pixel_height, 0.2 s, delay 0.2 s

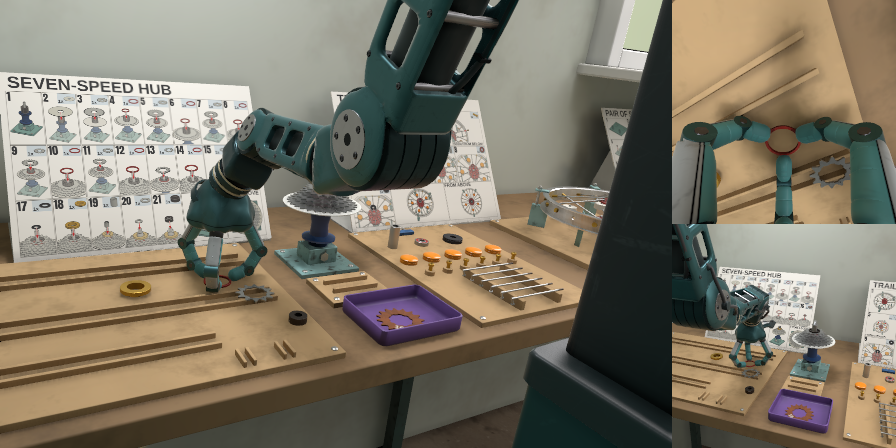R -136 369 767, 0 100 0, 88 0 -48, 35, tips 0 -26 136, 20 12 136, -24 14 136. Base. Camera 367, 4 32 95, 99 -11 0

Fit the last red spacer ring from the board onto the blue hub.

R218275009500500500485t500506497i491495496m509495496
